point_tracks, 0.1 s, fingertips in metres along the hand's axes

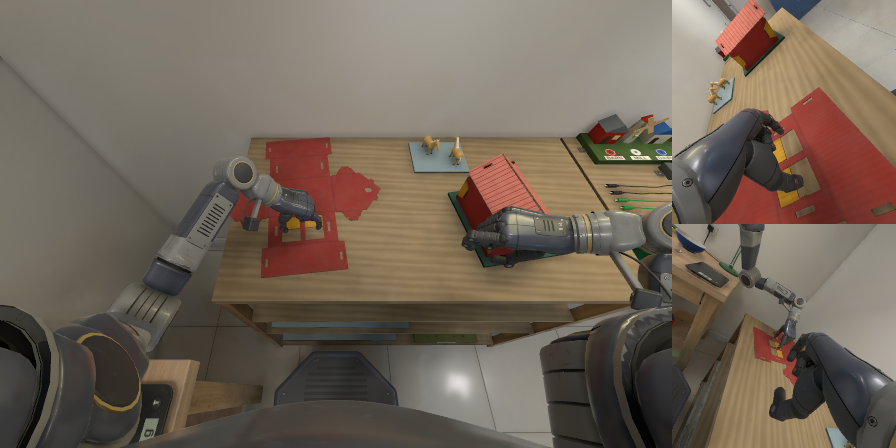R 263 58 495, -37 41 84, -89 -41 -20, 28, tips 16 17 107, 16 76 107, 6 43 74, -10 40 66, -21 39 60. L -91 10 715, -1 53 85, -99 9 -6, 49, tips 15 -3 125, 15 -90 125, 6 -43 74, -10 -40 66, -21 -39 60. Base. Head 0 58. Camera 1509, 0 -53 -85
0: (543.2, 229.1, 0.394)
1: (487.2, 259.1, 0.499)
2: (466.8, 249.2, 0.490)
3 thumb: (0.016, 0.017, 0.107)
4 index: (0.016, 0.076, 0.107)
5 middle: (0.006, 0.043, 0.074)
6 ring: (-0.010, 0.040, 0.066)
7 little: (-0.021, 0.039, 0.060)
10: (295.5, 199.5, 0.613)
11: (287.9, 227.8, 0.712)
12: (313.7, 225.4, 0.717)
13 thumb: (0.015, -0.003, 0.125)
14 index: (0.015, -0.090, 0.125)
15 middle: (0.006, -0.043, 0.074)
16 ring: (-0.010, -0.040, 0.066)
17 little: (-0.021, -0.039, 0.060)
base: (0.000, 0.000, 0.000)
head: (0.001, 1.012)

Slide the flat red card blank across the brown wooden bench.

0: (543.5, 229.6, 0.394)
1: (487.5, 259.6, 0.499)
2: (467.1, 249.7, 0.490)
4 index: (0.016, 0.077, 0.107)
6 ring: (-0.010, 0.040, 0.065)
10: (294.9, 199.3, 0.614)
11: (287.5, 227.6, 0.713)
12: (313.2, 225.2, 0.718)
13 thumb: (0.015, -0.004, 0.124)
15 middle: (0.006, -0.043, 0.075)
16 ring: (-0.010, -0.040, 0.065)
head: (0.002, 1.011)
